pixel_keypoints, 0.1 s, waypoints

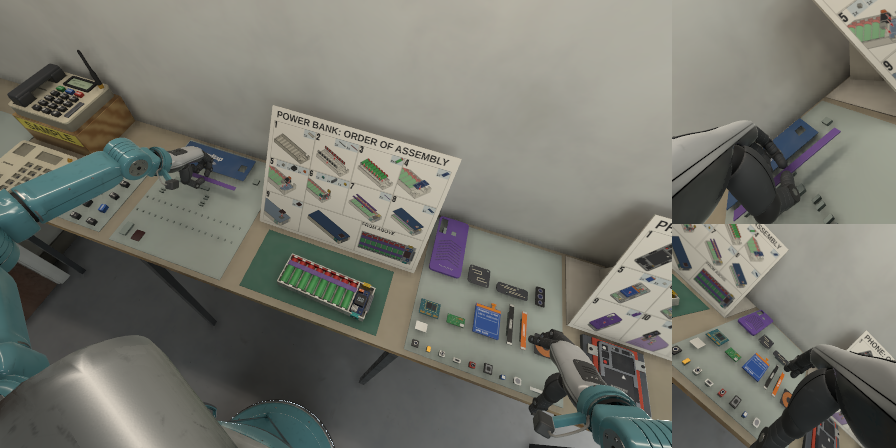R 351 261 579, -5 51 86, 33 -80 50, 96, tips 15 -12 123, 21 106 124, 4 106 125. L -352 -121 891, 12 49 87, -40 82 -41, 1, tips 18 -34 106, 18 -57 108, 7 -44 64. Base. Camera 1620, 5 -52 -86

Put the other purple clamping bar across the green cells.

R745704500697773500699672500t500500500 L358403464378450470382444466t500498499i500503498m500500500 B500500500
